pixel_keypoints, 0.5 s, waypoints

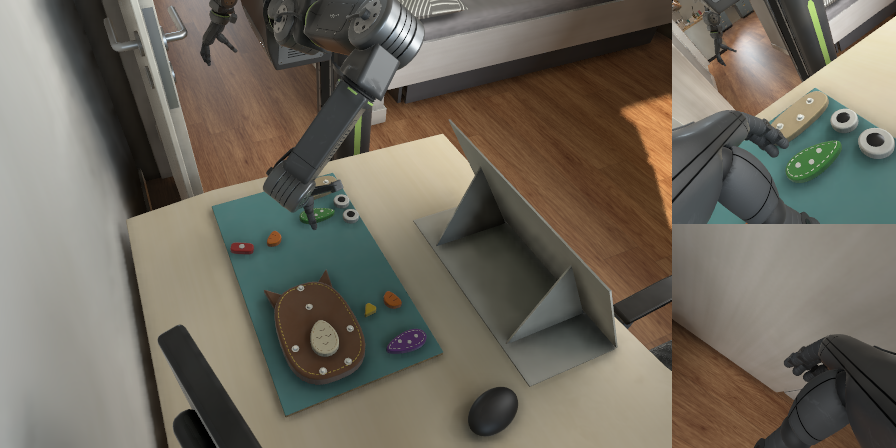R -388 -568 1709, 26 59 77, -90 44 -3, 81, tips 13 -10 103, 18 89 104, 3 90 105, -11 90 102, -24 88 86. L -57 -27 1052, 21 62 75, 28 70 -66, 68, tips 12 1 104, 20 -79 105, 5 -79 105, -8 -34 55, -18 -33 50. Base. Camera 1571, 0 -67 -74

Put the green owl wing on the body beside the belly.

R369202500 L454404533472488526469442530i500500500m500499500r500500500l500500500
